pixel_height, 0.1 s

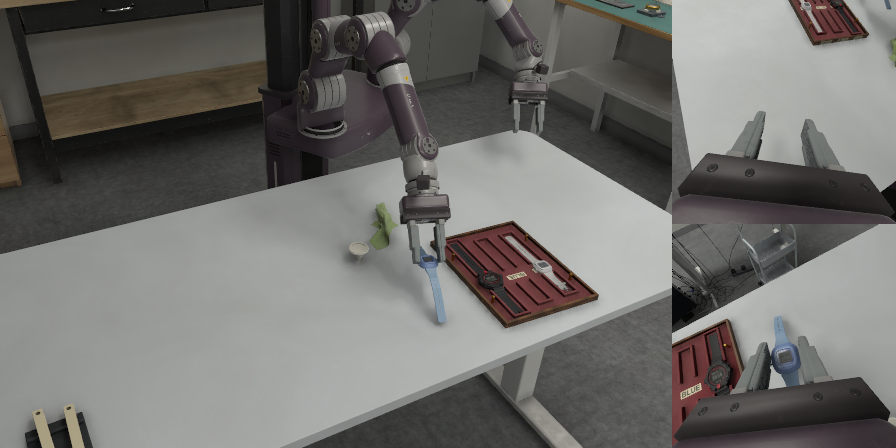R 192 779 1043, 7 69 -72, -100 0 -9, 40. L 521 756 1593, -5 71 -70, -100 0 7, 52. Base. Camera 869, 0 56 83, 100 -1 0

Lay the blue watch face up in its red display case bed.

R429238134500500500498 L527127112 B500500500
